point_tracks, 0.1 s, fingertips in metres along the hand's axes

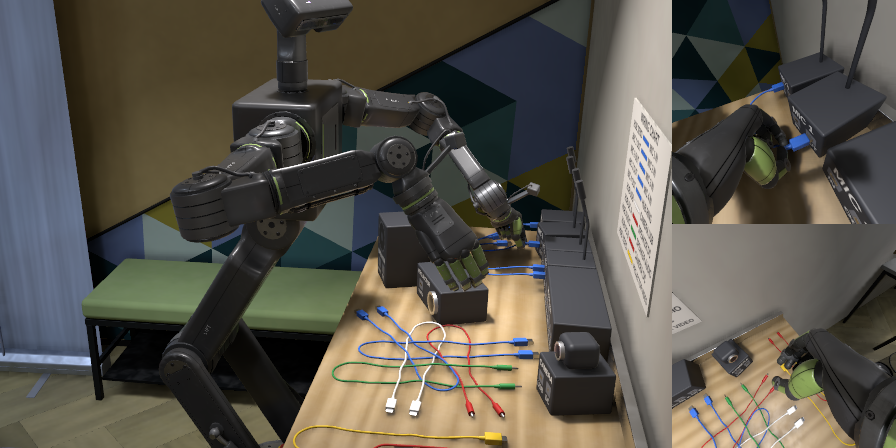R 218 72 1252, 38 65 66, 42 51 -75, 19, tips 15 30 125, 21 64 125, 4 64 125, -12 65 122, -27 67 109. L 494 60 2032, 42 87 25, -21 36 -91, 0, tips 14 -37 104, 20 -46 105, 7 -45 63, -10 -43 56, -22 -42 51. Base. Camera 794, 0 -94 -35
0: (448.8, 218.7, 1.173)
1: (463.5, 260.8, 1.267)
2: (477.0, 274.2, 1.237)
3 thumb: (0.015, 0.030, 0.125)
4 index: (0.021, 0.064, 0.125)
5 middle: (0.004, 0.064, 0.125)
6 ring: (-0.012, 0.065, 0.122)
7 little: (-0.027, 0.067, 0.109)
10: (506.8, 205.8, 2.003)
11: (523.8, 247.6, 2.023)
12: (523.7, 244.6, 2.041)
13 thumb: (0.014, -0.037, 0.104)
14 index: (0.020, -0.046, 0.105)
15 middle: (0.007, -0.045, 0.063)
16 ring: (-0.010, -0.043, 0.056)
17 little: (-0.022, -0.042, 0.051)
base: (0.000, 0.000, 0.000)

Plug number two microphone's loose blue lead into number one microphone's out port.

0: (450.3, 218.8, 1.174)
1: (464.7, 260.8, 1.268)
2: (478.4, 274.4, 1.238)
7 little: (-0.028, 0.067, 0.109)
10: (509.1, 203.9, 2.012)
11: (525.9, 245.5, 2.032)
12: (525.8, 242.6, 2.051)
13 thumb: (0.020, -0.056, 0.093)
14 index: (0.024, -0.029, 0.090)
16 ring: (-0.011, -0.043, 0.056)
17 little: (-0.021, -0.041, 0.052)
